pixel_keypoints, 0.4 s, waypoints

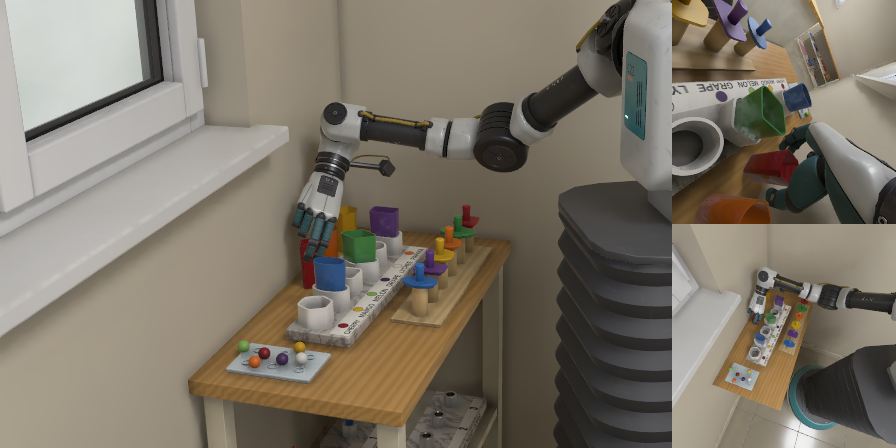R -43 46 2032, -33 88 33, -2 34 -94, 56, tips 15 11 125, 24 82 126, 6 82 125, -10 40 66, -21 39 59. Base. Camera 809, -5 -94 -34

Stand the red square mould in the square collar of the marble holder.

R497450500477527497475545503t500506500i500493500m500493500r500500500l500500500 B500500500
